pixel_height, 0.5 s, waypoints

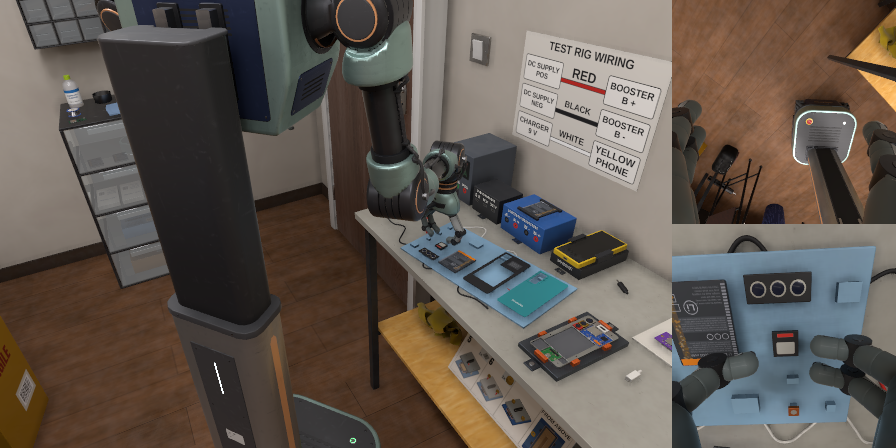R 232 735 1059, 0 100 0, -59 0 81, 37, tips 0 -27 130, 12 27 131, -12 26 131. L -236 524 1421, 0 100 0, 89 0 -45, 126, tips 0 75 145, 12 -74 147, -12 -74 147. Base. Camera 775, -3 54 84, 100 6 0

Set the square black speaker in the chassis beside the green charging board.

R440238035501501499499t500500500i500500500m500500500 L268121251 B500500500
